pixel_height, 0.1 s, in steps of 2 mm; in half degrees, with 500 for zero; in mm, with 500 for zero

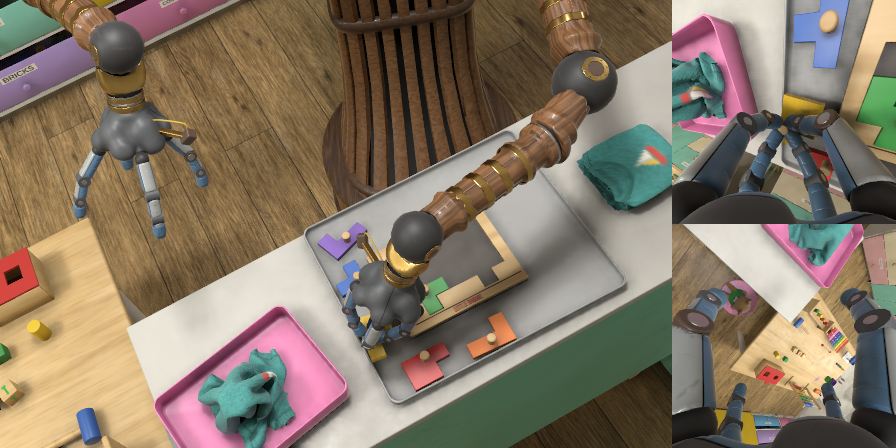R -526 1105 722, -16 91 -37, -86 -32 -40, 195, tips 0 -110 179, 109 0 179, 0 109 179, -109 0 179. L -150 1340 528, -37 91 -20, 24 30 92, 12, tips 0 17 178, 16 0 179, 0 -14 178, -15 0 179. Camera 2202, -14 86 49, 99 16 0

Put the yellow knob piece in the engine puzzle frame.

R141193549t500500500i500500500m500500500 L371320450500491500488t500487493i477500486m501521487r523500486
